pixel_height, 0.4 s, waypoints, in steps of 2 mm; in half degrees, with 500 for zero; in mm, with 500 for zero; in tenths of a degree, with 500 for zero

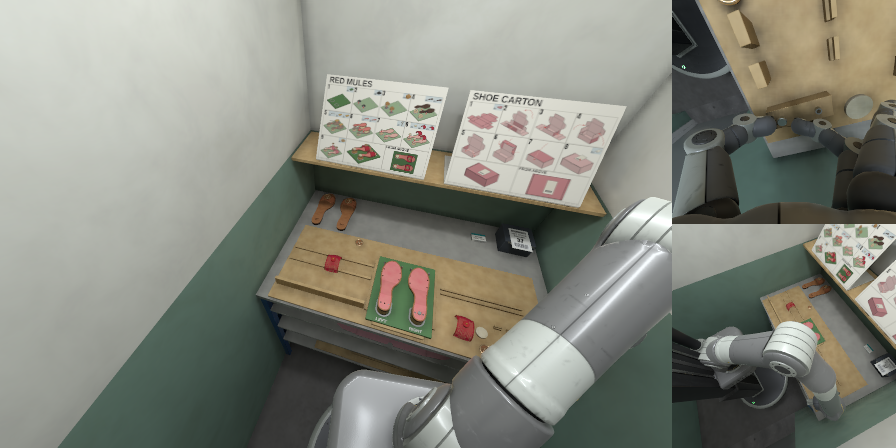R 642 869 228, -1 100 0, 61 0 80, 18, tips 0 -22 158, 30 122 159, 0 19 160, -30 120 161. Base. Camera 1710, 0 73 68, 100 0 0

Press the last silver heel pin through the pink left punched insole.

R540359420500500500492t500505500i500503498m500496500r500505496 B500500500
